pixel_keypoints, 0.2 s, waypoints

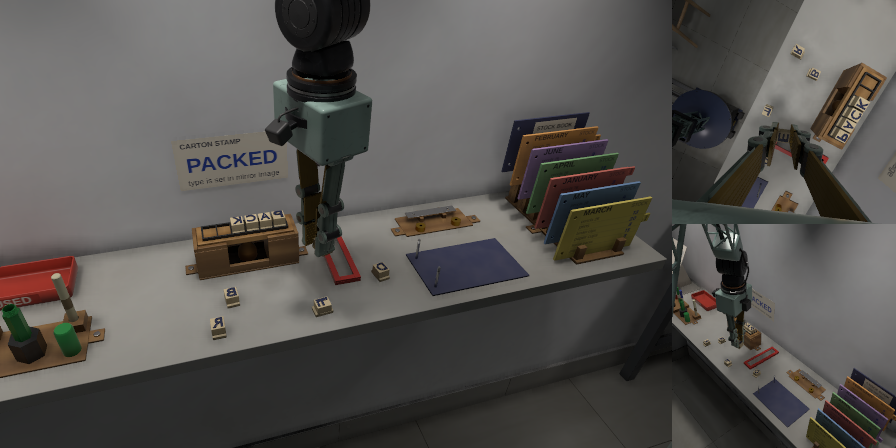R -28 18 766, -4 81 59, -60 -49 63, 23. Camera 578, 2 -81 -58

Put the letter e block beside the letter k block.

R447389506449494514444484496
